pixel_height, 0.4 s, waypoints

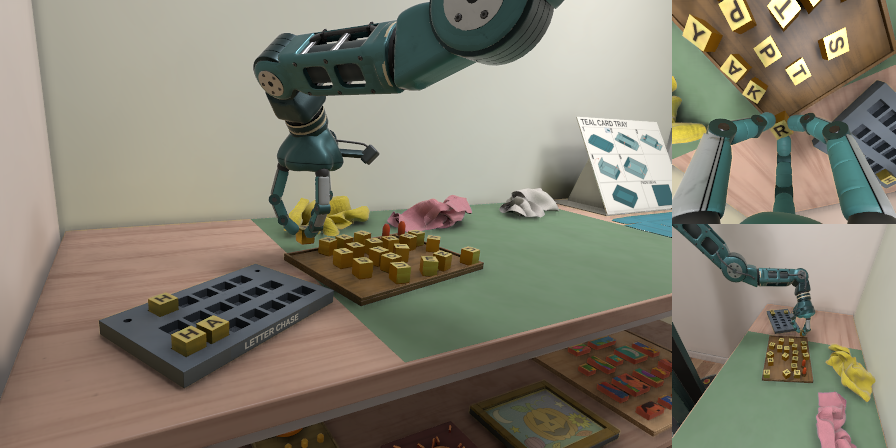R -37 183 647, -1 100 1, -49 0 -87, 19, tips 0 -21 152, 12 7 151, -17 10 152. Camera 248, 1 26 96, 100 -6 0

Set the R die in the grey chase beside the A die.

R304215085507532509485t500508497i493496496m511494495
